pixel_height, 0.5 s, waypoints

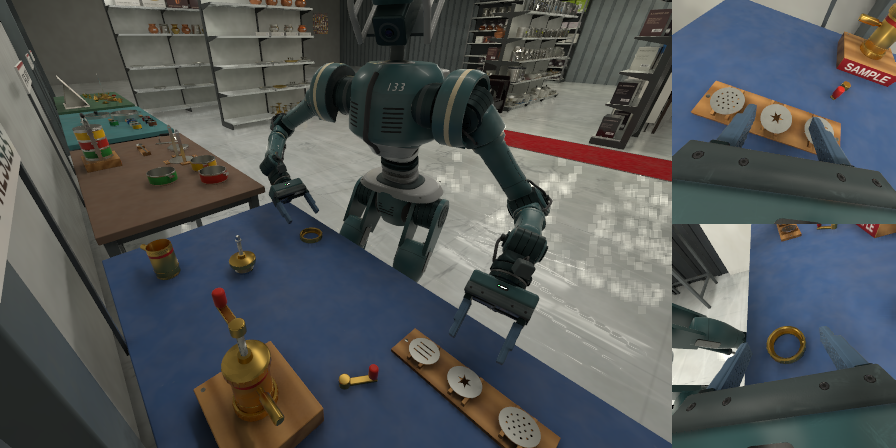R -110 473 832, 54 54 -65, -77 -1 -64, 92. L 246 461 344, -55 57 -62, -75 0 66, 72. Base. Camera 545, 0 52 85, 100 1 0

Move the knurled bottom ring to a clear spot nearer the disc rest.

R309231019500500500500 L477346080500498500500 B500500500
